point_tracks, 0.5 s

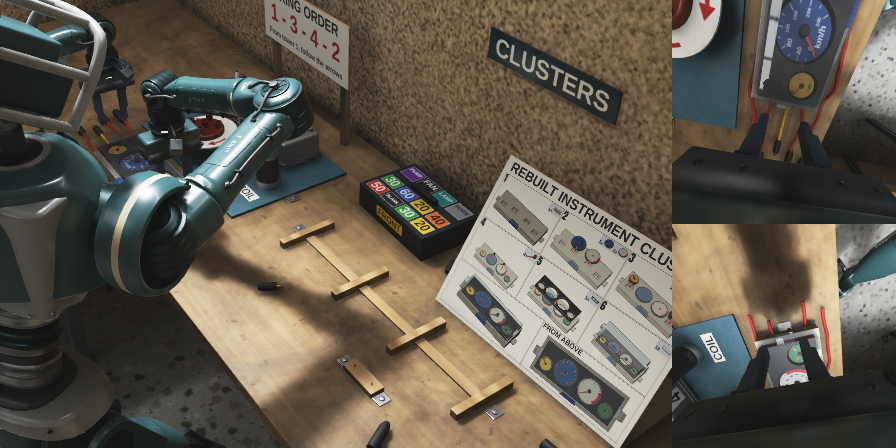R -322 -84 1667, 1 80 60, -83 34 -44, 42. L -507 -246 1880, -1 79 61, -82 34 -45, 42. Base. Camera 1049, 0 -79 -61
0: (167.1, 129.9, 1.595)
1: (188.9, 176.6, 1.681)
2: (160.6, 186.5, 1.654)
10: (103.2, 66.6, 1.807)
11: (98.7, 118.5, 1.866)
12: (124.6, 110.8, 1.894)
base: (0.000, 0.000, 0.000)

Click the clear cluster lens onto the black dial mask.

0: (164.6, 103.4, 1.501)
1: (187.2, 154.3, 1.588)
2: (157.1, 164.2, 1.560)
10: (71.0, 35.0, 1.739)
11: (67.4, 89.9, 1.798)
12: (94.8, 82.4, 1.827)
